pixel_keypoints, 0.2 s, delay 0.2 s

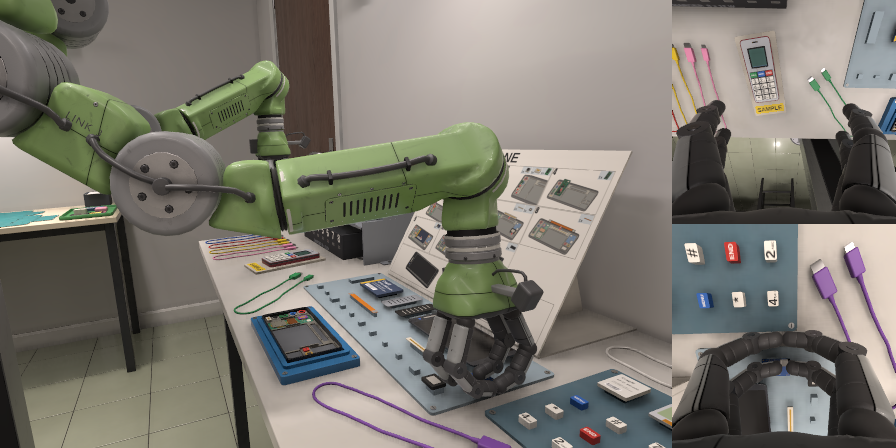R 167 187 494, 10 99 6, -93 11 -35, 0, tips 18 -8 131, 18 6 131, -18 10 131, -18 -10 131. L -138 -60 1004, 5 98 20, 36 17 -92, 126, tips 18 74 147, 18 -74 147, -18 -74 147, -18 74 147. Base. Camera 303, -5 -98 -19

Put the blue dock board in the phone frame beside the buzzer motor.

R636581499653734500636741497t500501499i500497498m500495497r500505497 L435381500447465500432455500 B500500500
